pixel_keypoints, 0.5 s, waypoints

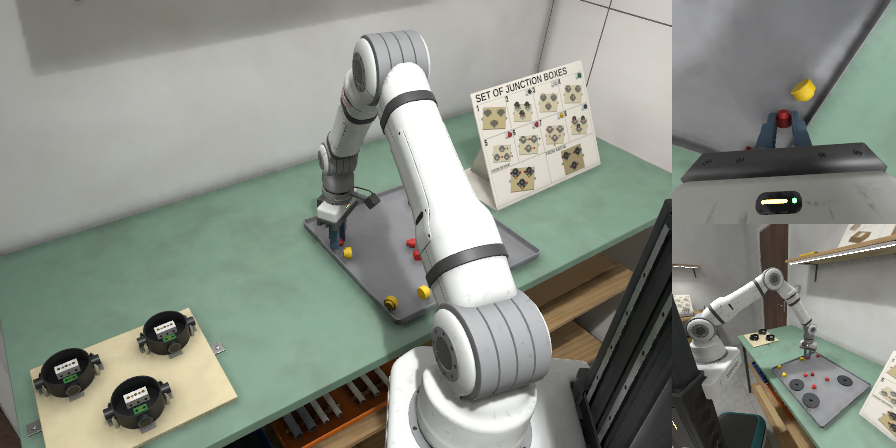R 4 38 1281, 0 79 61, -46 54 -70, 20. Base. Camera 824, 0 -80 -60

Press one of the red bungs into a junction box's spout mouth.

R490430452492494450488501460 B500500500
